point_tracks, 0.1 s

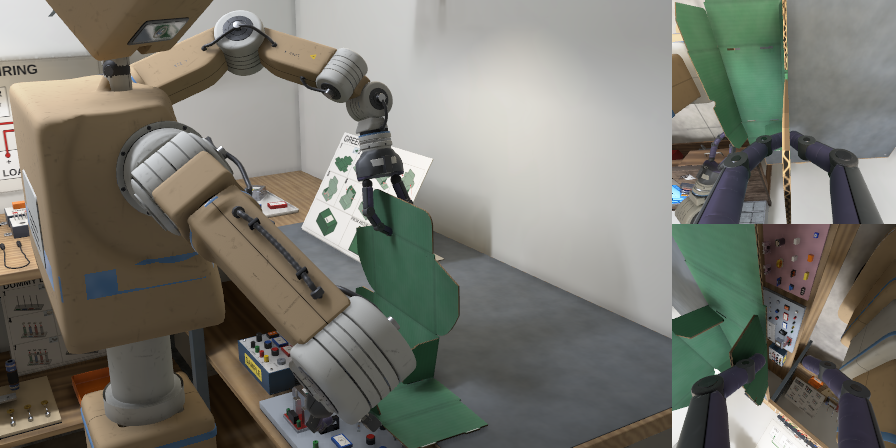R 7 286 1166, 10 43 90, -70 67 -24, 43, tips 0 -30 146, 0 29 147. L 98 10 1359, 16 99 4, 90 -16 41, 0, tips 0 11 144, 0 -2 144. Base. Camera 659, -2 -95 -30
0: (331.3, 387.0, 1.058)
1: (353.3, 390.4, 1.173)
2: (325.5, 419.5, 1.158)
3: (0.000, -0.030, 0.146)
4: (0.000, 0.029, 0.147)
10: (378.0, 163.7, 1.355)
11: (393.0, 227.5, 1.363)
12: (383.6, 229.3, 1.355)
13: (0.000, 0.011, 0.144)
14: (0.000, -0.002, 0.144)
base: (0.000, 0.000, 0.000)

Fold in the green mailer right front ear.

0: (347.5, 372.5, 1.072)
1: (367.6, 381.6, 1.185)
2: (338.6, 408.8, 1.168)
3: (0.000, -0.031, 0.146)
4: (0.000, 0.030, 0.147)
10: (377.9, 166.5, 1.355)
11: (392.5, 230.4, 1.364)
12: (383.0, 232.1, 1.355)
13: (0.000, -0.013, 0.131)
14: (0.000, 0.030, 0.120)
